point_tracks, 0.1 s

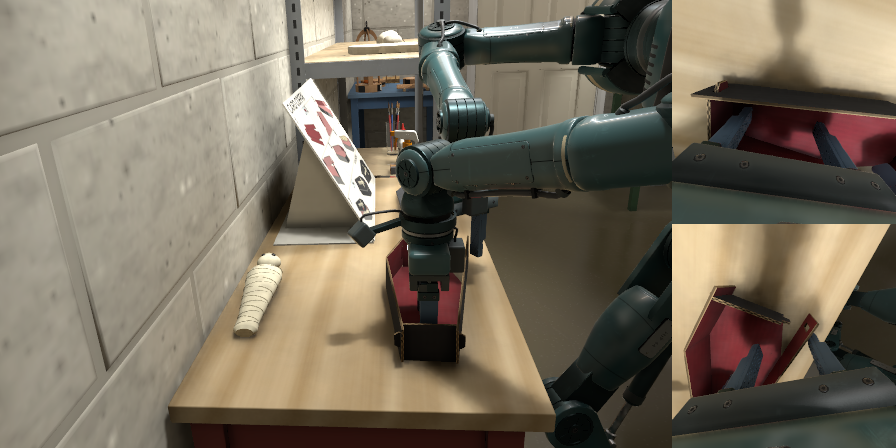R 191 46 840, 5 93 35, 89 -20 41, 63. L 120 128 709, 5 93 36, 11 -36 93, 85. Base. Camera 1192, -5 -93 -35
0: (459.6, 178.7, 0.797)
1: (435.4, 258.4, 0.823)
2: (477.6, 246.6, 0.857)
10: (426.4, 235.8, 0.667)
11: (423.8, 299.9, 0.758)
12: (427.6, 341.8, 0.661)
base: (0.000, 0.000, 0.000)

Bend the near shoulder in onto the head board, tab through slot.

0: (446.8, 179.7, 0.800)
1: (423.3, 259.0, 0.826)
2: (465.8, 247.2, 0.859)
10: (425.9, 246.4, 0.671)
11: (422.9, 308.5, 0.763)
12: (427.9, 351.7, 0.665)
